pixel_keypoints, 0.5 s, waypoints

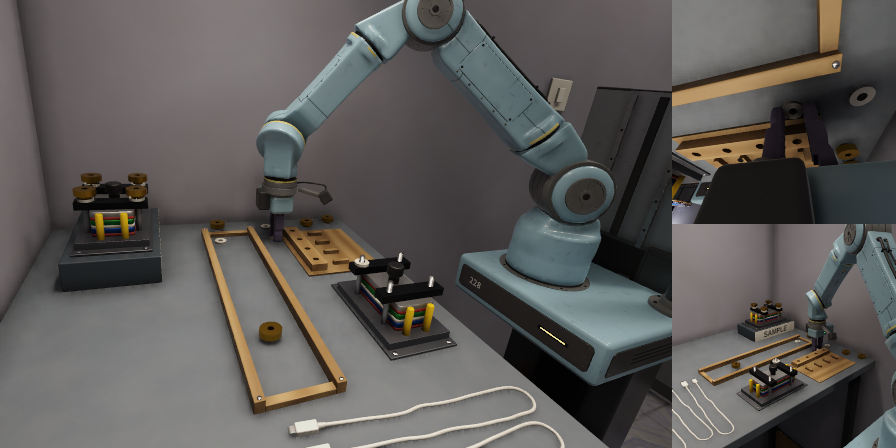R -119 22 786, -11 93 34, -40 -36 84, 19. Camera 318, 11 -93 -34

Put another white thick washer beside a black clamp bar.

R451407469450500476446492466
